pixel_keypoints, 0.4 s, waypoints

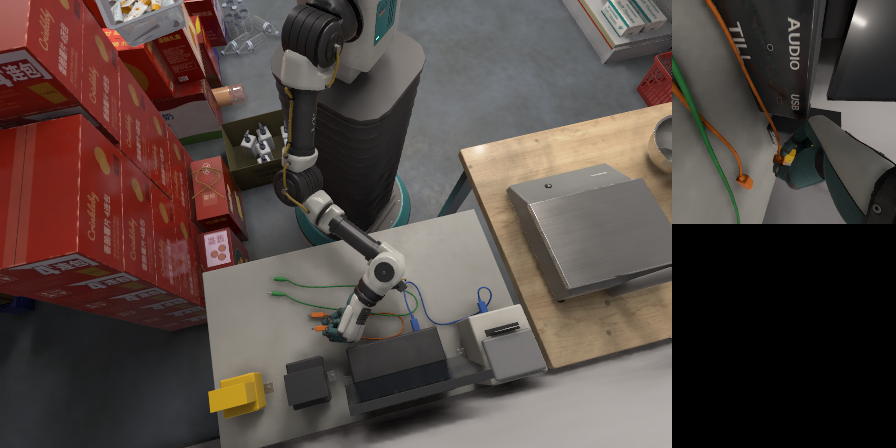R -22 254 906, -77 27 57, 6 93 -37, 1, tips 15 34 124, 16 56 126, 6 44 65, -10 41 57, -22 41 52. Base. Camera 1844, -3 -37 -93

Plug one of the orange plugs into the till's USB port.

R532642505490648498490657502t503523491i504477490m500501498r500501498l500501498 B500500500
